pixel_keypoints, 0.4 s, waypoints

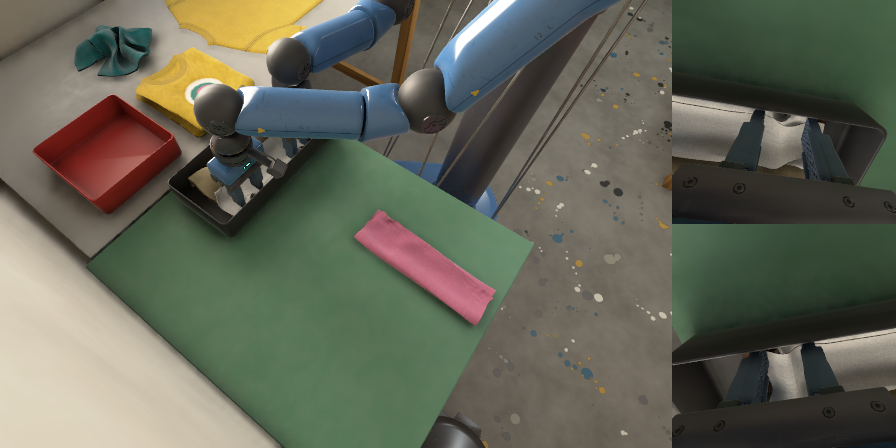R -83 -170 852, -1 47 88, -60 70 -38, 36. L -177 -65 775, -2 47 88, -60 70 -38, 41. Base. Camera 1503, 1 -47 -88

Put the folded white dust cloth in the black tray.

R456326502469374501455396504 L399395502401466501422436501 B500500500
